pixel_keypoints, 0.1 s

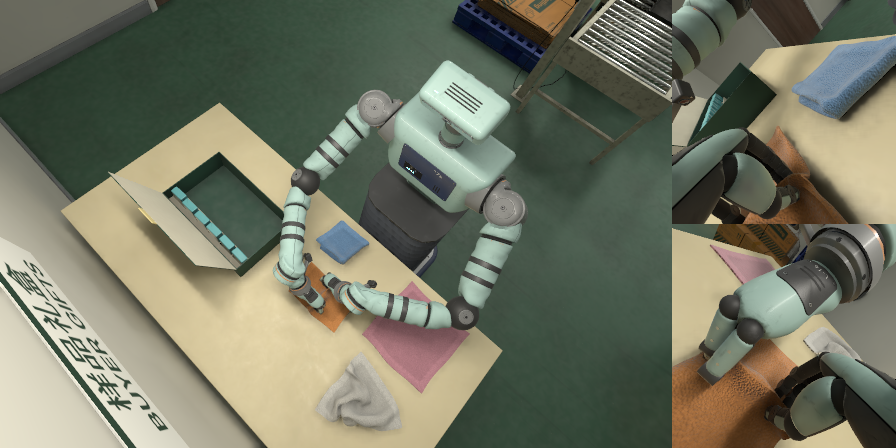R -67 254 1225, -7 40 91, 72 65 -23, 5, tips 15 32 103, 19 51 105, 4 49 104. L -14 206 1251, -7 41 91, 72 65 -23, 4, tips 9 -31 103, 14 -48 104, 3 -49 103. Base. Camera 1257, 7 -41 -91

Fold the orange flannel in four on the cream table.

R479601487477612488480617489t501523489i498481492m500492496 L497574488496592490493587488t506476489i502515493m500505498 B500500500
